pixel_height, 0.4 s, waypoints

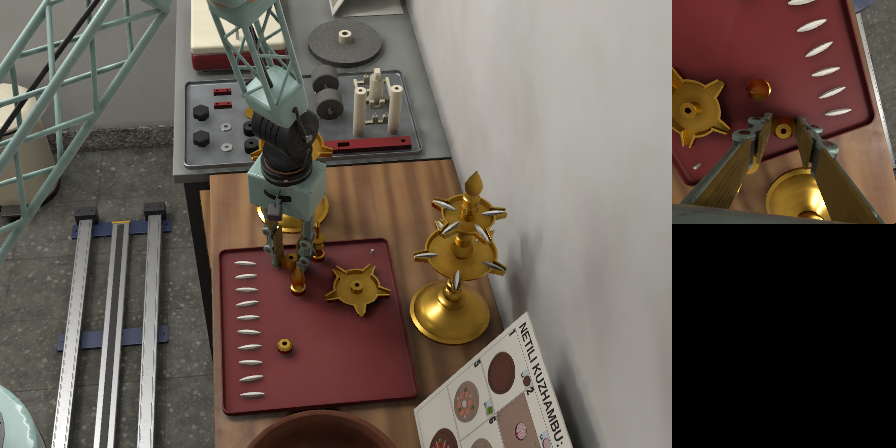R -68 1254 1066, 0 100 0, -92 0 38, 39. Camera 1283, 1 74 68, 100 -2 0

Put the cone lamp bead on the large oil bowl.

R287194185500493500496
